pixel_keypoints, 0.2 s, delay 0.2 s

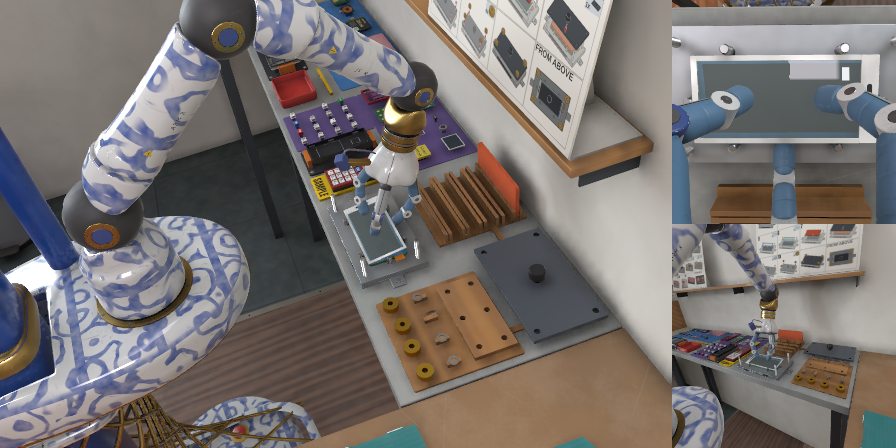R 75 -11 1174, -17 79 59, 24 -55 80, 49, tips 0 -33 147, 28 16 147, -29 17 147. Base. Camera 1695, -17 -72 -68

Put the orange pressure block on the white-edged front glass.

R560403503542505504549475501t500500500i500500500m500500500
